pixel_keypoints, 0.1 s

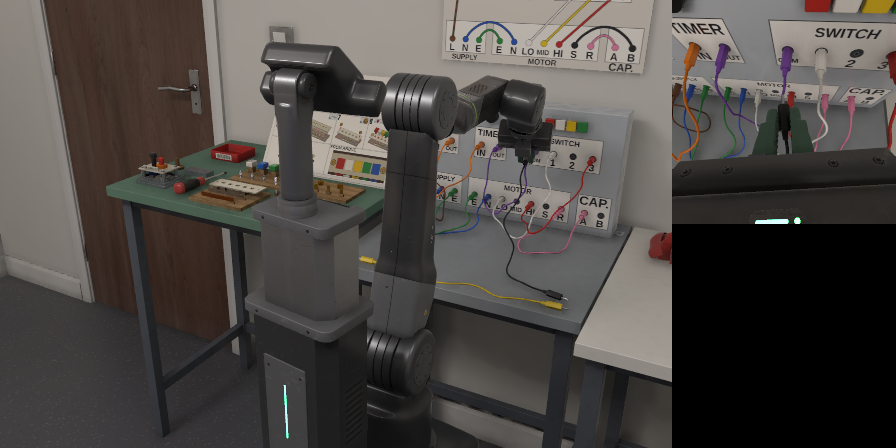R 436 -154 1579, 26 41 87, 93 13 -34, 12. Base. Camera 671, -2 -92 -38

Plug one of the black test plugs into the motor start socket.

R693366519693405514702407516 B500500500
